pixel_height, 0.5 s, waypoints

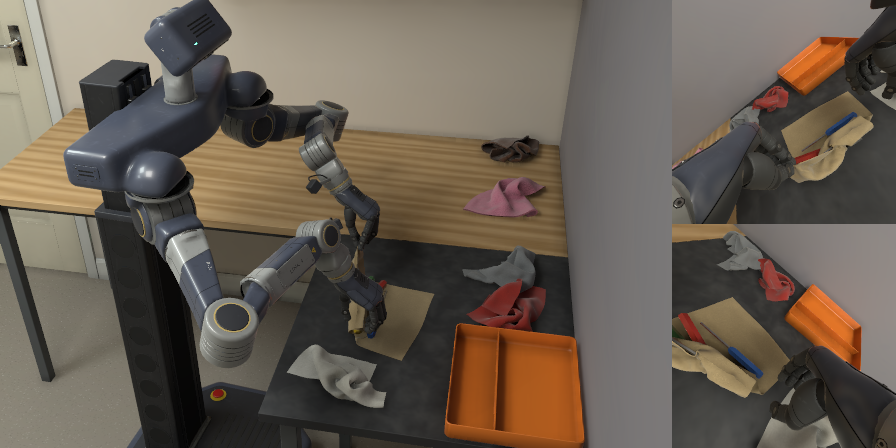R 34 1046 1268, -16 98 8, 98 17 -11, 31, tips 15 24 124, 21 69 126, 4 70 125, -13 69 122, -28 72 110. L 43 1001 1488, -3 100 -9, -95 0 33, 0, tips 16 -43 125, 24 -51 126, 4 -46 124, -13 -47 122, -27 -49 109. Base. Camera 1129, -1 54 84, 100 1 0

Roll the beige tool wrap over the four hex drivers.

R361313066511502496493t500503500i500496500m500497500r500497500l500496500 L359242128t501479490i496515494m501504498r500500500 B500500500
